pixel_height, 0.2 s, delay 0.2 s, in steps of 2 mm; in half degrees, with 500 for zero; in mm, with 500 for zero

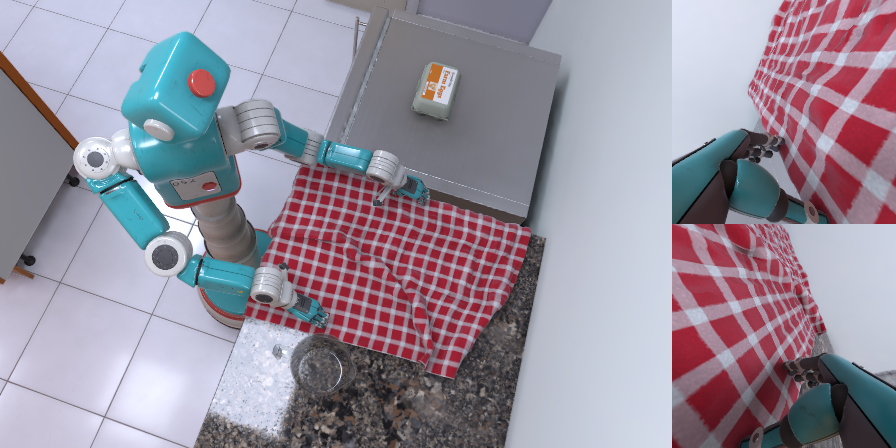R -29 1202 242, 3 99 -15, 97 -7 -22, 63, tips 10 -8 81, 14 68 82, 3 70 83, -8 70 80, -18 68 68. L 211 1201 529, 6 99 16, -95 0 32, 63, tips 10 8 81, 14 -69 82, 3 -70 83, -9 -70 80, -18 -68 68. Camera 2122, 2 93 36, 100 -3 0

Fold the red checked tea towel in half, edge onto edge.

R308312460500500500500t500500501i500501500m500500500r500500500l500501499 L408197459t500500500i501501500m500500500r500500500l500499499
